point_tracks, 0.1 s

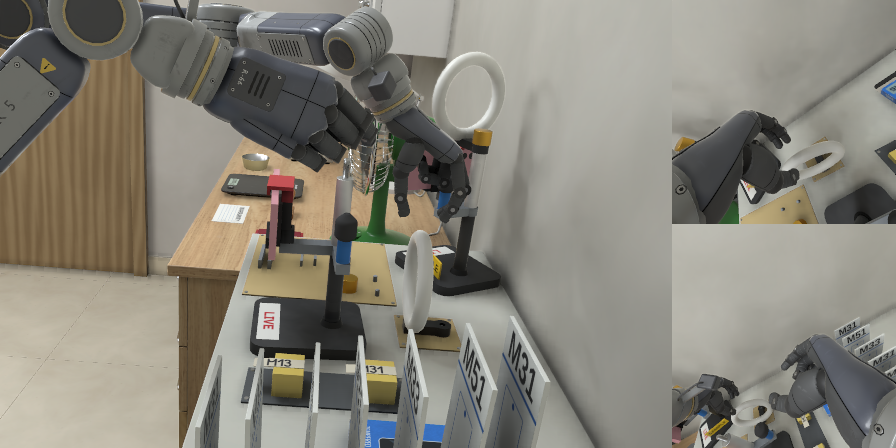R 6 -91 602, 46 26 85, 80 28 -53, 23, tips 15 20 125, 15 73 126, 7 44 74, -10 40 66, -21 39 59. L 120 -20 839, -10 93 35, -100 -9 -4, 38, tips 15 -20 125, 24 -74 125, 6 -73 125, -10 -41 66, -22 -39 59. Camera 453, 9 -93 -35
0: (274.1, 71.5, 0.501)
1: (323.9, 125.1, 0.614)
2: (360.0, 134.1, 0.591)
3: (0.015, 0.020, 0.125)
4: (0.015, 0.073, 0.126)
5: (0.007, 0.044, 0.074)
6: (-0.010, 0.040, 0.066)
7: (-0.021, 0.039, 0.059)
10: (437.7, 120.3, 0.797)
11: (402.4, 205.9, 0.838)
12: (445.1, 209.9, 0.840)
13: (0.015, -0.020, 0.125)
14: (0.024, -0.074, 0.125)
15: (0.006, -0.073, 0.125)
16: (-0.010, -0.041, 0.066)
17: (-0.022, -0.039, 0.059)

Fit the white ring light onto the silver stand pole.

0: (273.7, 71.3, 0.501)
1: (323.5, 125.0, 0.614)
2: (359.6, 133.9, 0.591)
6: (-0.010, 0.041, 0.066)
7: (-0.021, 0.039, 0.060)
10: (439.5, 125.1, 0.793)
11: (404.8, 211.2, 0.834)
12: (447.8, 214.8, 0.836)
17: (-0.021, -0.039, 0.059)
